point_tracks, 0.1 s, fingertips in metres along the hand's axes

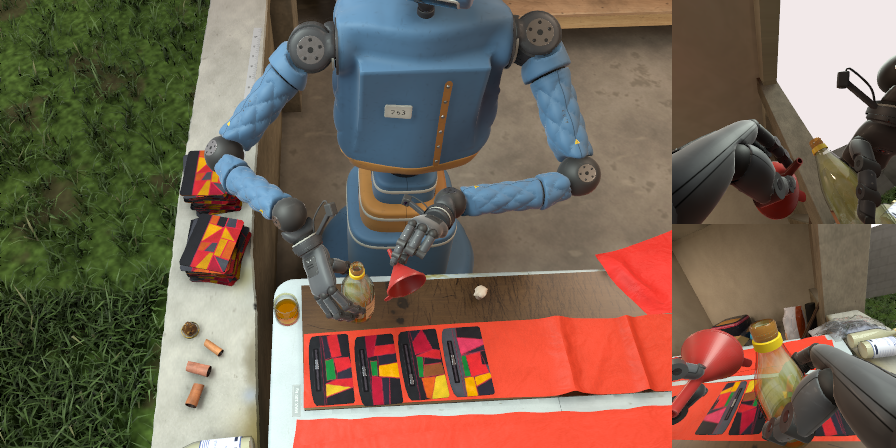R 47 148 1287, 77 46 44, -15 80 -58, 60, tips 17 8 125, 27 83 125, 6 86 124, -16 83 121. L 127 77 1247, -52 83 -19, 12 29 95, 0, tips 17 -34 123, 24 -58 125, 6 -44 65, -13 -42 58. Camera 1283, -2 -59 -81
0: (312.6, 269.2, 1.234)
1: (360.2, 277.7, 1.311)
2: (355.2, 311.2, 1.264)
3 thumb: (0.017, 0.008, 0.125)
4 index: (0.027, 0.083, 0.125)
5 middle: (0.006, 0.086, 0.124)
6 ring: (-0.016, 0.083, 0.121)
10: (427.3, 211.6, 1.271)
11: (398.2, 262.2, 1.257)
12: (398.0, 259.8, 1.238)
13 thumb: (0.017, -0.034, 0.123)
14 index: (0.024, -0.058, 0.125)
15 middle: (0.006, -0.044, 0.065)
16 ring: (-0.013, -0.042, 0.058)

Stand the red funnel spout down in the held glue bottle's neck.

0: (312.6, 269.0, 1.234)
1: (359.8, 280.4, 1.306)
2: (355.7, 307.8, 1.268)
3 thumb: (0.020, 0.037, 0.121)
4 index: (0.028, 0.068, 0.123)
5 middle: (0.006, 0.075, 0.121)
6 ring: (-0.018, 0.080, 0.120)
10: (422.0, 210.1, 1.269)
11: (394.5, 260.5, 1.243)
12: (393.6, 256.7, 1.225)
13 thumb: (0.018, -0.040, 0.121)
14 index: (0.024, -0.052, 0.123)
15 middle: (0.006, -0.044, 0.066)
